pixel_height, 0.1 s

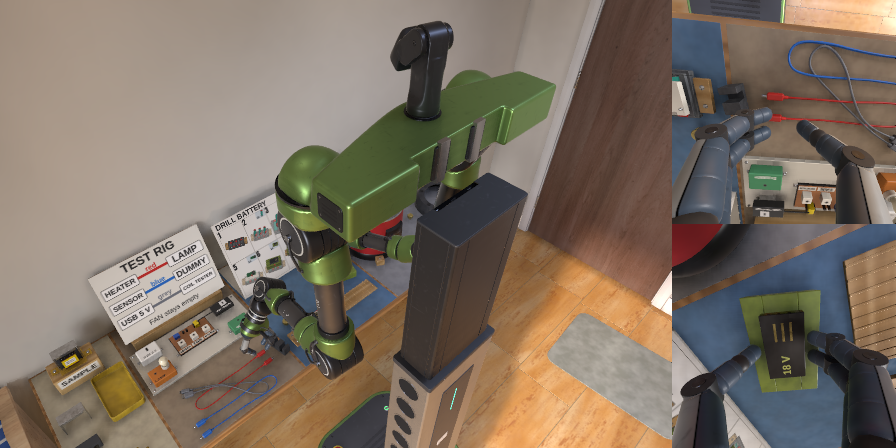R -17 1361 1259, 0 100 -1, 44 -1 -90, 51, tips 0 -35 145, 12 33 146, -12 34 147. L -267 1319 874, 0 100 0, -75 0 -66, 27, tips 0 23 145, 12 -21 147, -12 -22 147. Base. Camera 1409, -1 67 74, 100 2 0

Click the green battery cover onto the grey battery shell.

R337265046499500500490t500506500i500495500m500496500 L258346090500500500501t500500500i500500500m500501500 B500500500
